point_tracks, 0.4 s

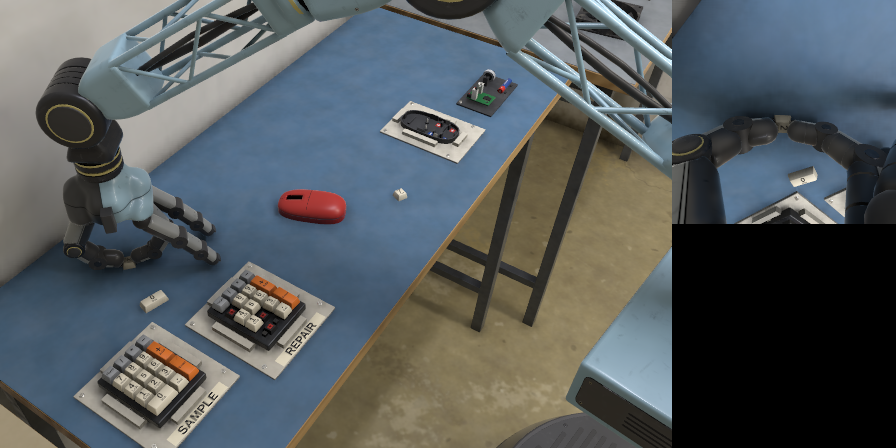R -302 53 1030, 0 71 71, 97 -17 17, 9, tips 0 -18 158, 30 118 162, 0 13 160, -30 118 162. Base. Camera 780, 1 -70 -71
0: (109.7, 199.0, 0.945)
1: (118.5, 260.7, 1.028)
2: (138.4, 257.2, 1.032)
3: (0.000, -0.018, 0.158)
4: (0.030, 0.118, 0.162)
5: (0.000, 0.013, 0.160)
6: (-0.030, 0.118, 0.162)
base: (0.000, 0.000, 0.000)

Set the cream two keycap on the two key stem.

0: (110.1, 197.5, 0.942)
1: (121.1, 259.0, 1.025)
2: (135.2, 256.6, 1.028)
3: (0.000, -0.014, 0.156)
4: (0.030, 0.105, 0.171)
5: (0.000, 0.008, 0.157)
6: (-0.030, 0.106, 0.171)
